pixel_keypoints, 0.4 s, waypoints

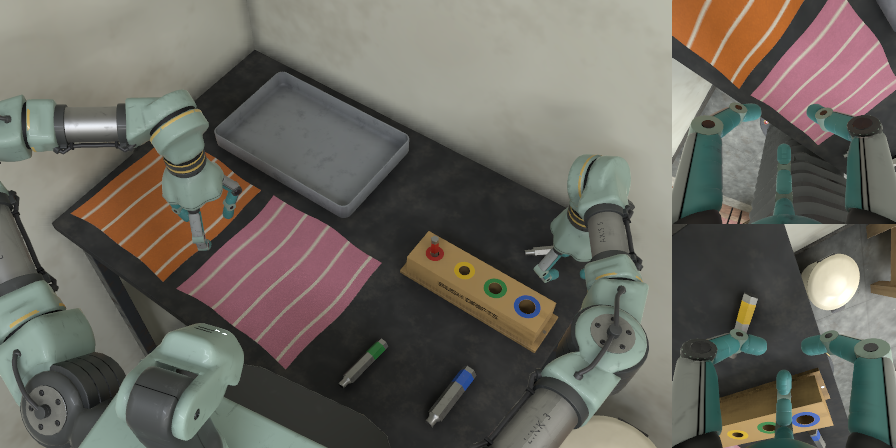R 397 77 1296, 5 58 81, -3 81 -58, 43, tips 0 -29 133, 25 15 133, -26 15 133. L -211 -2 1230, 5 58 81, 84 -46 28, 60, tips 0 38 147, 33 -19 147, -33 -19 147. Base. Camera 1153, -5 -58 -81

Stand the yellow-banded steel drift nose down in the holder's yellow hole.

R736472526718480531721534542i499500500m500500500 L355427500393479501348515500t500500500i500500500m500500500 B500500500
